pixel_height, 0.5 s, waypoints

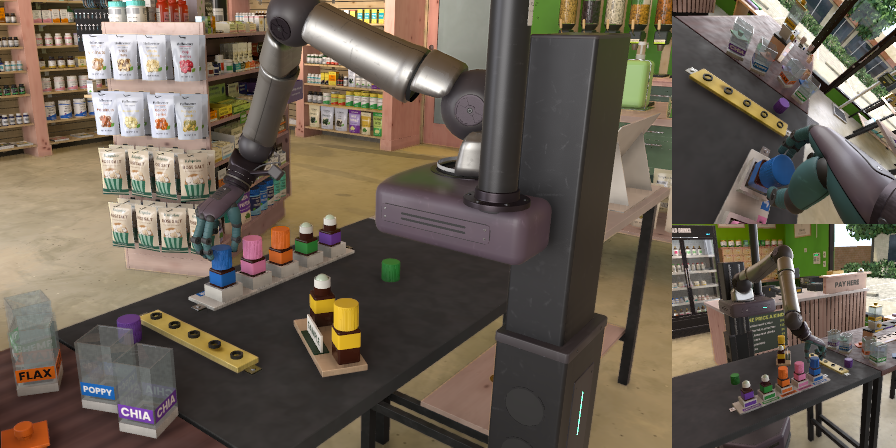R -242 469 1293, 0 100 0, -71 0 -70, 49, tips 15 15 125, 23 79 126, 6 79 125, -10 40 66, -21 39 60. Base. Camera 582, 0 30 95, 100 0 0

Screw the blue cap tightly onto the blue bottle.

R220249111500505500472t500513500i500491500m500486500r500500500l500500500 B500500500
